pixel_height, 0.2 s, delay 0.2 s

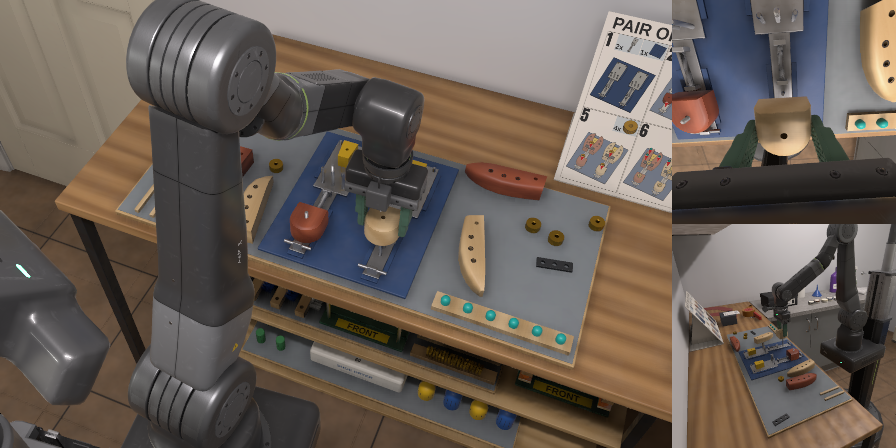R 72 882 714, 0 100 -1, 93 0 -36, 55. Base. Camera 993, 0 78 63, 100 0 0

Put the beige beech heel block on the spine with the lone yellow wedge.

R381223104500501500490
